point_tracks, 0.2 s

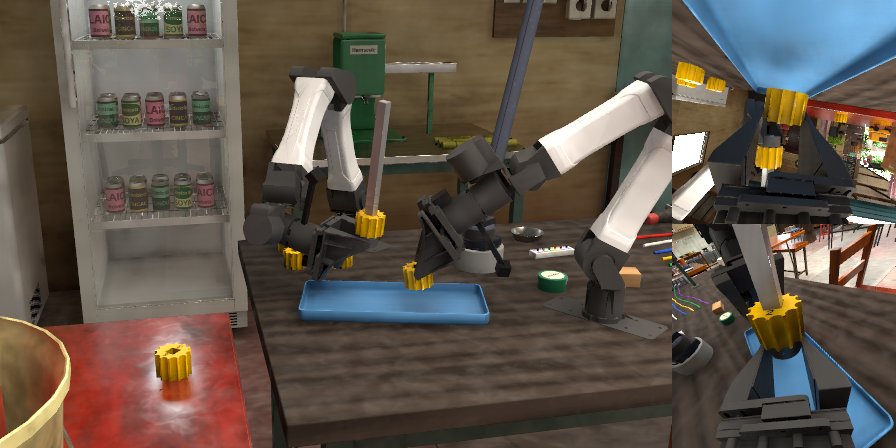R 57 26 1302, 87 34 -36, -47 31 -83, 37. L 146 77 1303, -80 54 25, -9 30 -95, 48. Camera 509, 0 -96 -29
0: (308.2, 214.7, 1.345)
1: (375.0, 232.8, 1.326)
2: (360.6, 243.7, 1.278)
10: (479.0, 230.2, 1.274)
11: (420.1, 275.0, 1.271)
12: (419.3, 260.8, 1.336)

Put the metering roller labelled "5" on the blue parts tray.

0: (308.3, 214.7, 1.345)
1: (373.8, 233.8, 1.322)
2: (362.0, 242.7, 1.282)
10: (479.7, 237.2, 1.278)
11: (420.3, 280.7, 1.276)
12: (419.5, 266.7, 1.338)
